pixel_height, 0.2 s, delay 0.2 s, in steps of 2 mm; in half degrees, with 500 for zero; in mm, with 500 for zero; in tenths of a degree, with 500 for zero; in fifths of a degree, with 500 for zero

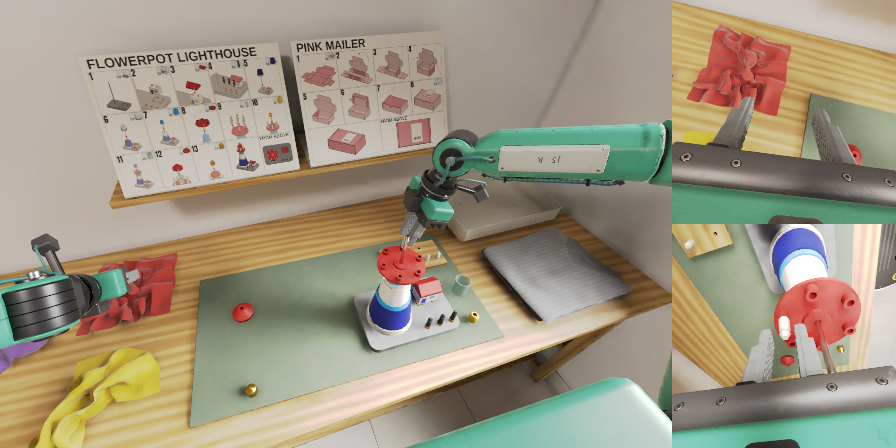R 160 474 456, -26 96 -5, 17 0 -99, 23. L -456 506 360, -25 67 70, 94 0 34, 61. Base. Head -15 44. Camera 1553, 0 69 72, 100 0 0

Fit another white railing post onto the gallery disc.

R420223541501498495500 L114279523 B500500500
